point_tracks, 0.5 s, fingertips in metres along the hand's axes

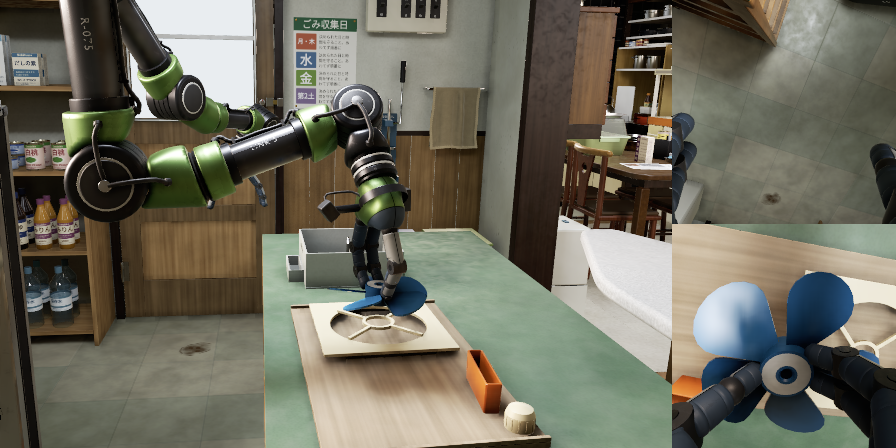R 61 83 881, 2 96 28, -39 -25 89, 31, tips 0 -23 144, 12 23 146, -12 25 146. L -275 -60 1739, -2 97 24, -93 7 -36, 126, tips 0 75 145, 12 -74 147, -12 -74 147. Base. Camera 427, 2 -97 -24
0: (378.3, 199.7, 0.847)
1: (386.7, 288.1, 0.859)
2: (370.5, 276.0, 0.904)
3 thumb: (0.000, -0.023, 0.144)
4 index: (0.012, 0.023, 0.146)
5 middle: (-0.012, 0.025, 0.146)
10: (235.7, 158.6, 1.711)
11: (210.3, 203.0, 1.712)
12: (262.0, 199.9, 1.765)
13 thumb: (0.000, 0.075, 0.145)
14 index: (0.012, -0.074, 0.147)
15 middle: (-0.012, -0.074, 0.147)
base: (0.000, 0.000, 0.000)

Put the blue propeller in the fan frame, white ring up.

0: (365.5, 179.6, 1.003)
1: (371.4, 252.9, 1.025)
2: (357.8, 247.0, 1.053)
3 thumb: (0.000, -0.015, 0.142)
4 index: (0.012, 0.016, 0.144)
5 middle: (-0.012, 0.016, 0.144)
10: (235.6, 158.6, 1.711)
11: (210.3, 203.0, 1.713)
12: (262.0, 199.9, 1.765)
